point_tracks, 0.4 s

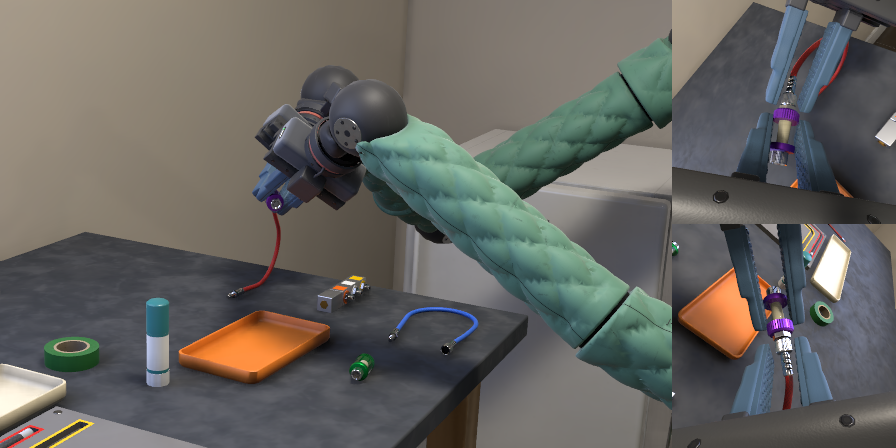R -84 -38 1449, -38 68 -62, -71 -65 -27, 20. L -76 -33 1410, -54 41 74, 79 55 27, 20. Camera 1352, 4 -96 -26
0: (306.6, 135.2, 1.524)
1: (281.1, 204.1, 1.455)
2: (258.5, 183.8, 1.444)
10: (325.5, 153.6, 1.322)
11: (287.7, 206.0, 1.416)
12: (261.8, 188.1, 1.405)

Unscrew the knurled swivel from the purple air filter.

0: (252.0, 119.9, 1.508)
1: (285.4, 190.5, 1.451)
2: (255.1, 197.2, 1.448)
10: (325.5, 153.7, 1.321)
11: (281.1, 201.5, 1.413)
12: (268.4, 192.7, 1.407)
